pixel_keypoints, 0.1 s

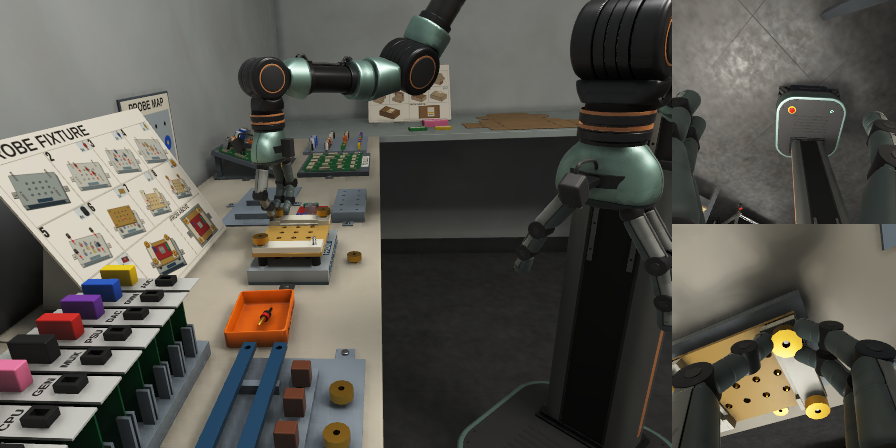R -112 -29 868, 5 94 35, 41 -34 85, 15, tips 0 -16 144, 12 16 145, -12 15 146. L 261 61 474, 5 94 35, -61 -25 75, 126, tips 0 75 145, 12 -74 147, -12 -74 147. Base. Camera 348, -5 -94 -35

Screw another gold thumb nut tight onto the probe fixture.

R434380500435477510443472491t500524488i500482492m500482492 L769417501686555500833628500 B500500500
